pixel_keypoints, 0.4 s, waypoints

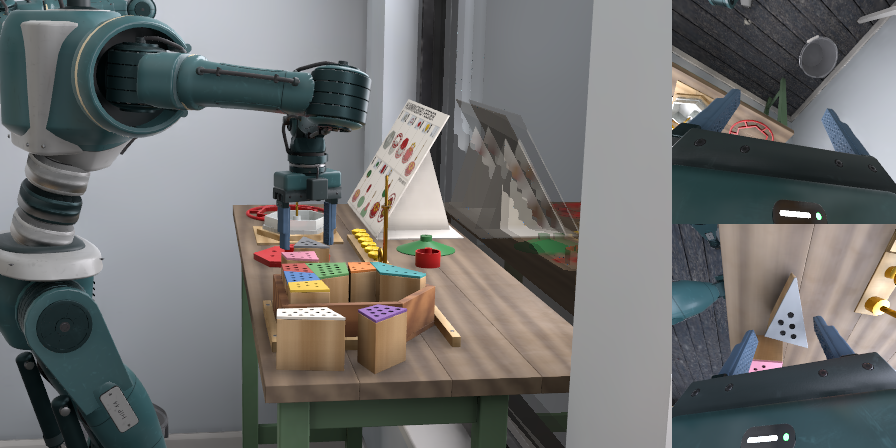R -51 28 1780, -2 98 20, 86 -8 50, 76. L -430 -264 2274, -1 98 20, -50 -18 85, 110. Base. Camera 1305, 1 -98 -20

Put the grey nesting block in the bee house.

R471424500446529500494521500 L306240500 B500500500
